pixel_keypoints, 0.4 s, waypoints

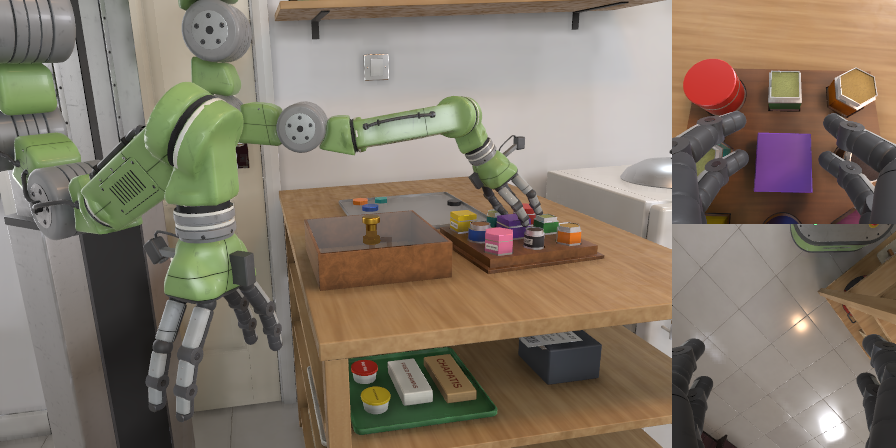R -124 154 582, 4 96 27, 49 -25 83, 126, tips 18 -74 147, 18 74 147, -18 74 147, -18 -74 147. L 390 -28 1140, 60 73 34, 22 25 -94, 64, tips 18 40 146, 18 -40 147, -18 -39 146, -18 40 146. Base. Camera 1226, -4 -96 -27

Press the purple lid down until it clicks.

R374554500 L653401496689470507674461485t500485500i500514500m500514501r500486500 B500500500
